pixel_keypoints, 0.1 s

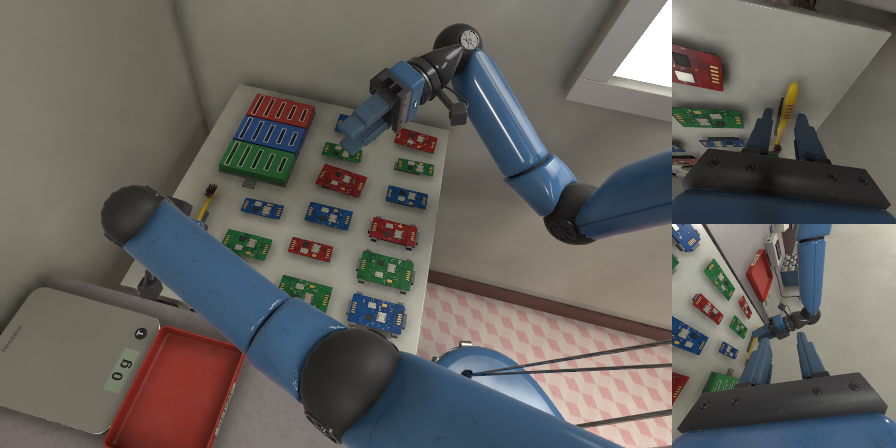R 22 -129 611, -75 64 -16, -6 -30 -95, 36. L -258 20 715, -9 13 99, -95 -32 -4, 32. Base. Camera 653, 6 -54 -84

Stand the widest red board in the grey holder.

R575305508516391554514359502 L323502456332507463362522463 B500500500
